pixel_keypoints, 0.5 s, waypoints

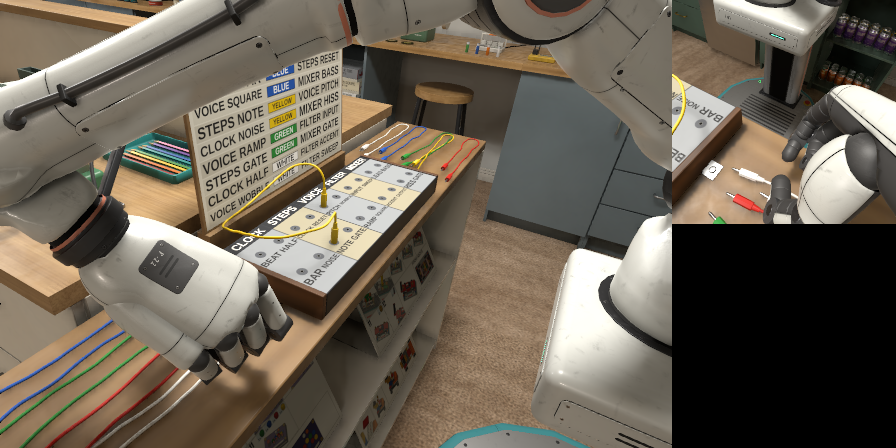R -120 119 524, 1 56 83, 93 30 -21, 8, tips 24 46 154, 25 88 157, 9 62 105, -14 57 93, -30 55 84. Base. Camera 421, 6 -86 -51

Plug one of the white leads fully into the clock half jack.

R393589609402646589421658590t499500500i500499500m500500500r500500500l500501500 B500500500
